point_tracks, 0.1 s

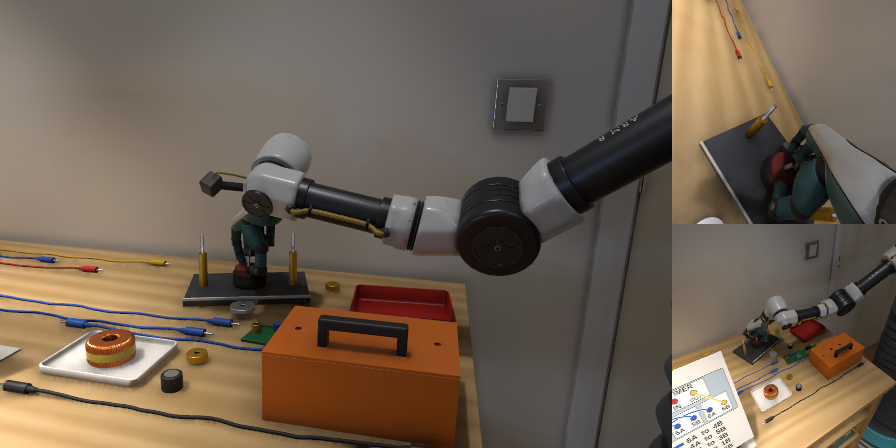R -148 81 855, -3 97 24, -50 -22 84, 25, tips 16 19 106, 16 75 107, 6 44 68, -10 40 60, -21 40 55. Base. Camera 1138, 3 -97 -23
0: (246.9, 201.4, 0.826)
1: (252.7, 274.7, 0.836)
2: (243.2, 266.8, 0.873)
3: (0.016, 0.019, 0.106)
4: (0.016, 0.075, 0.107)
5: (0.006, 0.044, 0.068)
6: (-0.010, 0.040, 0.060)
7: (-0.021, 0.040, 0.055)
base: (0.000, 0.000, 0.000)

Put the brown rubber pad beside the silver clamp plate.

0: (247.2, 201.0, 0.826)
1: (251.6, 273.0, 0.841)
2: (245.1, 267.7, 0.867)
3: (0.016, 0.022, 0.106)
4: (0.016, 0.071, 0.106)
5: (0.006, 0.045, 0.065)
6: (-0.010, 0.041, 0.058)
7: (-0.021, 0.041, 0.052)
